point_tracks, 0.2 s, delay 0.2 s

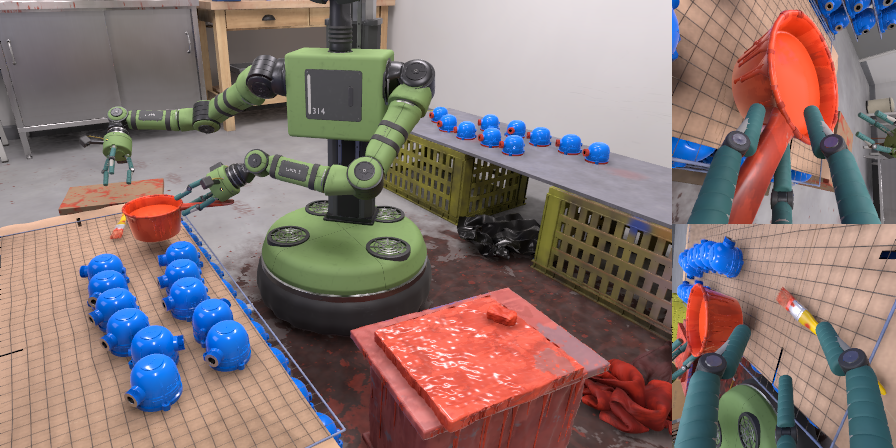R -664 -138 1481, 15 87 -46, -90 31 30, 63. L -399 -51 1303, -88 46 13, -47 -78 -42, 39. Camera 807, 0 -90 -43
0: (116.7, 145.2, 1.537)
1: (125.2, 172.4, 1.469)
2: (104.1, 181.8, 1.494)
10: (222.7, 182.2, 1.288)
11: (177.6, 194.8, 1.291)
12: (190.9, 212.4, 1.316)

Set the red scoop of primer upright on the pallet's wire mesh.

0: (116.8, 145.0, 1.537)
1: (125.3, 172.1, 1.469)
2: (104.1, 181.5, 1.493)
10: (224.2, 195.1, 1.307)
11: (183.7, 212.6, 1.317)
12: (188.0, 218.5, 1.325)
